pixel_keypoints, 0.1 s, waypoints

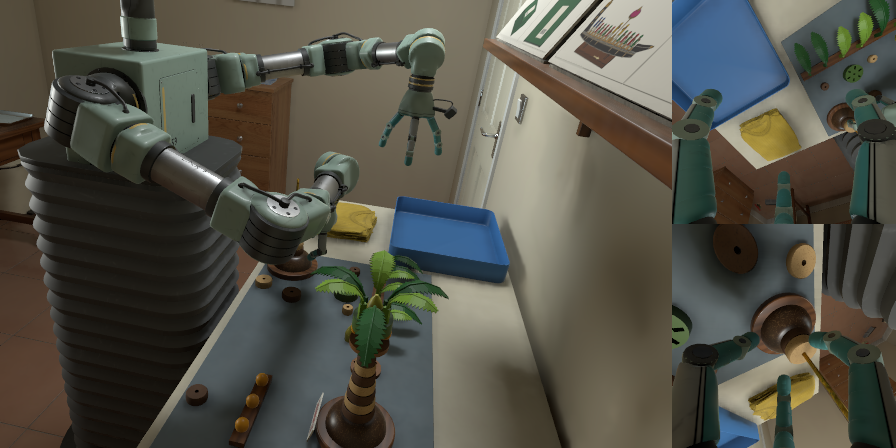R -77 45 1146, -34 63 70, -47 -75 46, 64, tips 0 -40 147, 35 20 146, -35 20 146. L 184 -183 1182, -10 90 43, -18 41 -90, 142, tips 0 82 147, 71 -41 147, -71 -41 147. Base. Camera 648, 10 -90 -43

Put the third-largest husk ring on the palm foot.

R486484478477551481463513479t500503499i496498499m504498499 L581317500571403500573377500 B500500500
